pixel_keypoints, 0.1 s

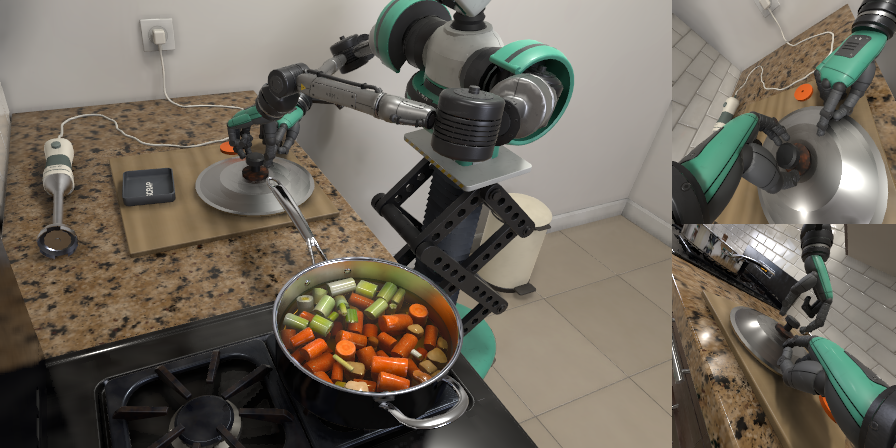R -138 -151 1243, -25 96 15, -35 6 -94, 0, tips 33 79 94, 29 110 121, 5 40 64, -10 37 58, -22 38 54. L -167 -141 1104, -7 82 57, 79 39 -47, 47, tips 15 -15 124, 24 -77 125, 6 -77 125, -10 -40 66, -21 -39 60. Base. Camera 1521, 7 -82 -57

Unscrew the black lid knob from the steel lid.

R453329500443404501439403501t500500500i500495502m500500500r500500500l500500501 L417316500425410491412387509t500501500i500500500l500500500 B500500500
